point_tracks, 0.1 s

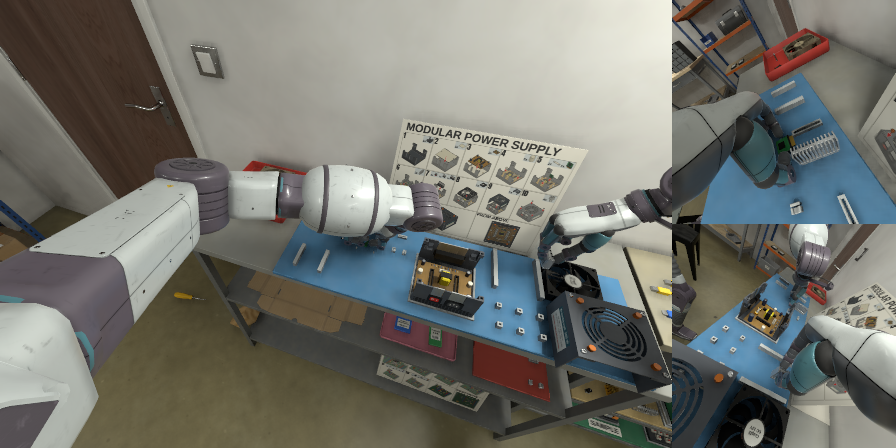R 502 73 673, -1 67 75, -95 -25 21, 0, tips 22 45 153, 24 75 155, 9 56 79. L 77 58 829, 1 60 80, 97 20 -16, 16, tips 24 -32 133, 25 -84 135, 9 -54 93. Base. Head 14 48. Camera 1519, 0 -67 -75
0: (585.8, 219.4, 0.583)
1: (556.8, 255.6, 0.671)
2: (547.3, 253.2, 0.675)
3: (0.022, 0.045, 0.153)
4: (0.024, 0.075, 0.155)
5: (0.009, 0.056, 0.079)
10: (365.0, 217.8, 0.733)
11: (368.3, 244.8, 0.827)
12: (355.7, 242.1, 0.832)
13: (0.024, -0.032, 0.133)
14: (0.025, -0.084, 0.135)
15: (0.009, -0.054, 0.093)
base: (0.000, 0.000, 0.000)
head: (0.250, 0.843)

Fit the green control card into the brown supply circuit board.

0: (585.7, 219.2, 0.583)
1: (556.8, 255.4, 0.671)
2: (547.2, 253.1, 0.675)
3: (0.023, 0.053, 0.151)
4: (0.025, 0.068, 0.153)
10: (365.0, 218.0, 0.734)
11: (367.6, 244.8, 0.828)
12: (356.4, 242.4, 0.833)
13: (0.024, -0.034, 0.133)
14: (0.026, -0.079, 0.135)
